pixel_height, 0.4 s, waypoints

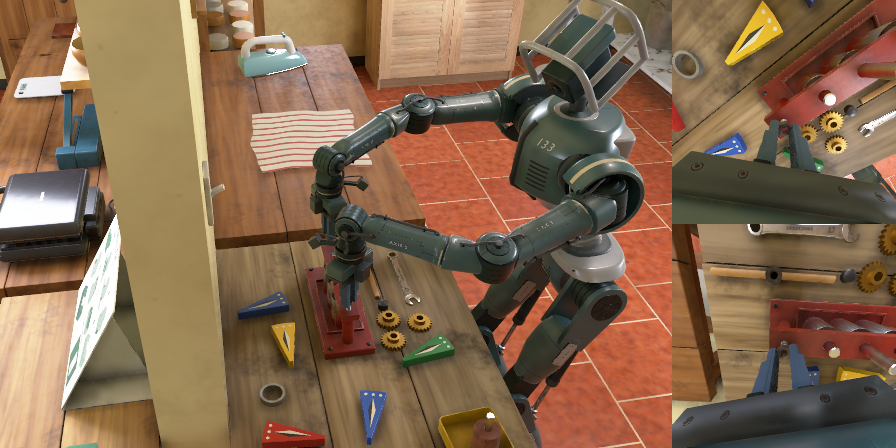R -9 1113 1518, 0 100 0, 45 0 -89, 16. L 39 1118 1273, 0 100 -1, 63 1 78, 16. Base. Camera 1269, 0 58 81, 100 -1 0

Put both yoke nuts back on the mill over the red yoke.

R328236142500494501484 L348302139500494500484 B500500500
